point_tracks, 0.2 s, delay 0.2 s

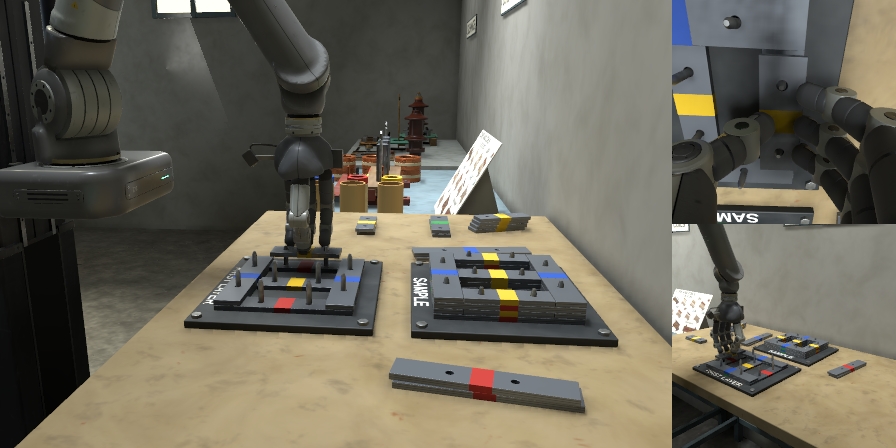R -52 23 1026, 1 97 24, 12 -24 96, 15, tips 0 -20 176, 30 18 178, 0 18 179, -30 19 178. Base. Camera 334, -1 -97 -24
0: (303.2, 166.8, 0.997)
1: (302.7, 239.0, 1.009)
2: (306.2, 233.6, 1.043)
3: (0.000, -0.020, 0.176)
4: (0.030, 0.018, 0.178)
5: (0.000, 0.018, 0.179)
6: (-0.030, 0.019, 0.178)
base: (0.000, 0.000, 0.000)

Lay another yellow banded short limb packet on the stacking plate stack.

0: (303.4, 178.2, 1.001)
1: (303.7, 248.7, 1.020)
2: (305.7, 245.4, 1.040)
3: (0.000, 0.002, 0.167)
4: (0.030, 0.006, 0.174)
5: (0.000, 0.006, 0.174)
6: (-0.030, 0.008, 0.174)
